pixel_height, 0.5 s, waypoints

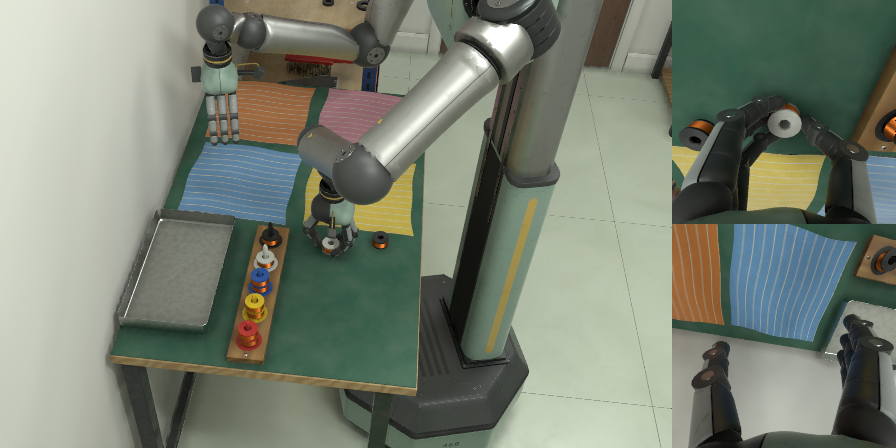R -207 1097 1405, 0 100 0, 17 0 -99, 126, tips 0 -75 145, 23 74 147, 0 74 147, -23 74 147. L 41 1274 1197, 1 100 0, -99 1 10, 33, tips 0 27 144, 23 -8 146, 0 -24 146, -23 -9 147. Base. Camera 1294, 3 71 70, 100 -4 0

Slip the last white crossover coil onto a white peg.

R222116197500500500500 L331238031500500500485t500490497i500504499m500505499r500506498 B500500500
